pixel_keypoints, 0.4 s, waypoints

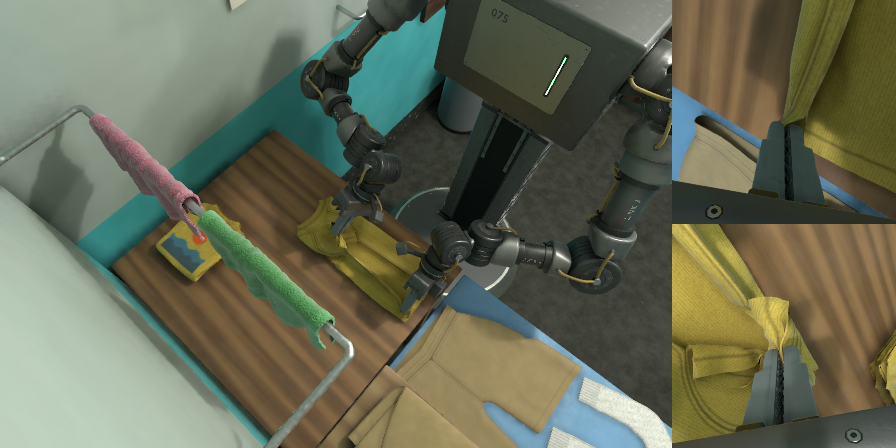R 4 15 1159, -48 69 55, -73 3 -68, 3. L 172 199 1106, -37 76 54, 56 -27 78, 2. Base. Camera 1882, -2 -46 -89

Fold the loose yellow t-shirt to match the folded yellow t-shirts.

R527456510505506507501506511 L594568505570617500568621505 B500500500
